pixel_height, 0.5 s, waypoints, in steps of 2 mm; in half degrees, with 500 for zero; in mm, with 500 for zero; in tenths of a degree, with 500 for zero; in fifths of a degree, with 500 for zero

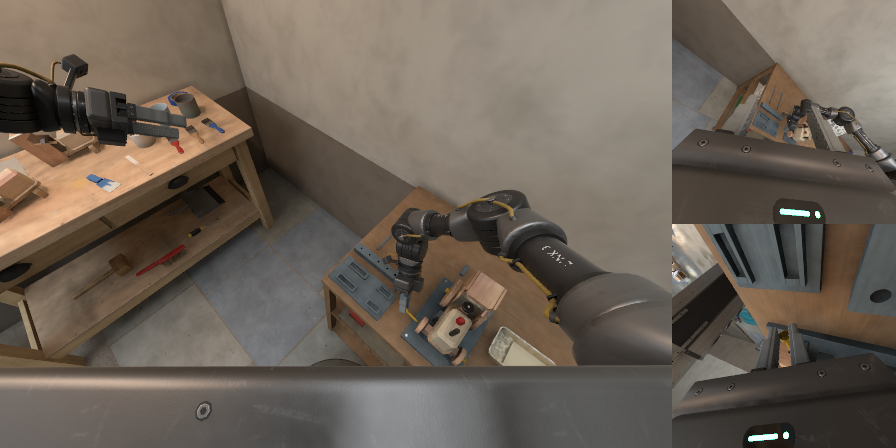R 218 795 234, -2 80 -60, 60 49 63, 14. L -317 288 434, 75 50 44, 66 -61 -43, 70. Base. Head 0 55. Camera 1622, 0 82 57, 100 0 0

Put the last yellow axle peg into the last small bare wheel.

R407309414500500500493 L174126667 B500500500
